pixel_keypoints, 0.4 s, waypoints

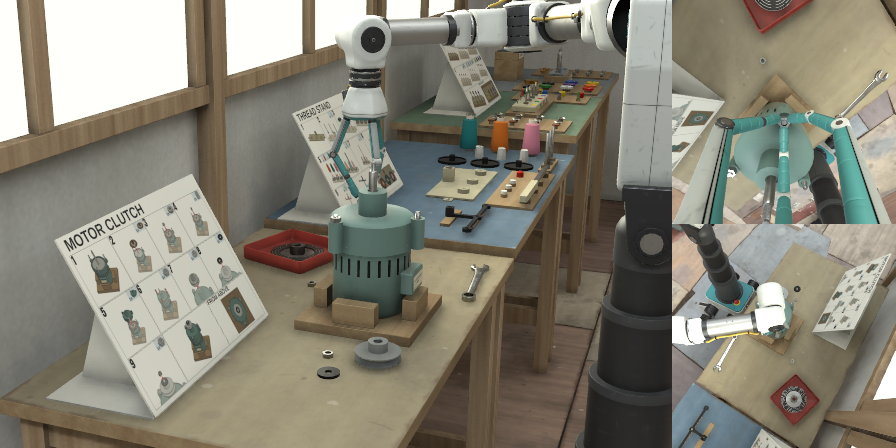R 53 -61 1813, -1 96 29, 99 4 -12, 12, tips 0 -12 199, 11 6 199, -11 6 199. Base. Camera 696, 1 -96 -29

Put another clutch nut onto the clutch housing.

R527359500524450504529453497t500510497i487494495m513492495 B500500500
